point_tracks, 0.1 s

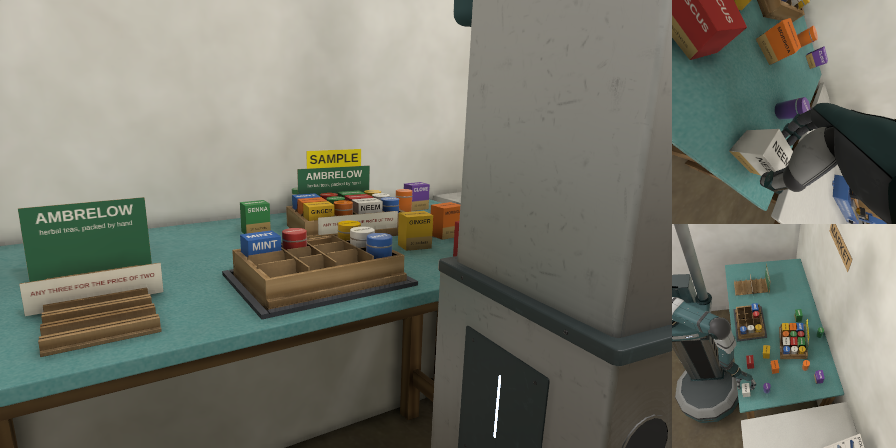R 471 -15 1040, 42 86 29, -39 -12 91, 56, tips 15 11 125, 21 83 126, 4 83 126. Base. Camera 322, 0 -97 -25
0: (538.8, 165.7, 1.004)
1: (570.6, 217.9, 1.005)
2: (541.7, 214.1, 1.075)
3: (0.015, 0.011, 0.125)
4: (0.021, 0.083, 0.126)
5: (0.004, 0.083, 0.126)
base: (0.000, 0.000, 0.000)

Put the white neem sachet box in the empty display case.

0: (538.4, 168.7, 1.006)
1: (570.3, 220.7, 1.006)
2: (541.3, 216.8, 1.077)
